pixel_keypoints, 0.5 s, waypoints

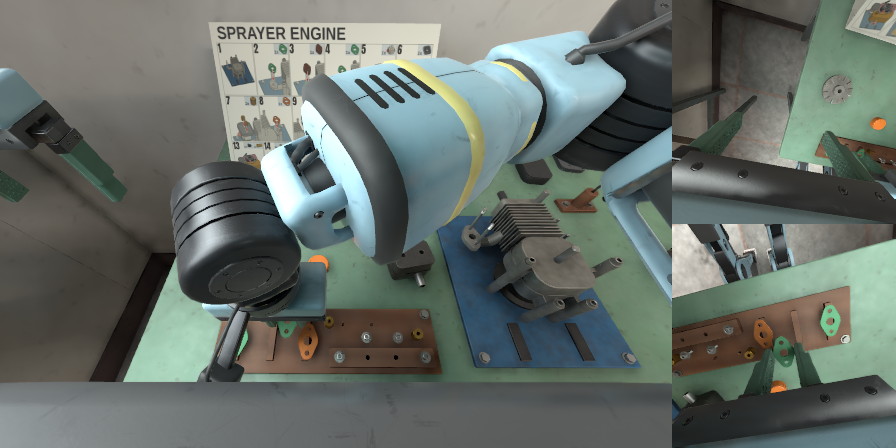R -66 125 334, 0 58 82, -100 0 0, 29. L -320 -40 289, 0 58 81, 100 0 0, 110. Base. Head 0 54. Camera 397, 0 -58 -81

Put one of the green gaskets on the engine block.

R431586501467638501434637501 L114286501283447501173447500 B521469500
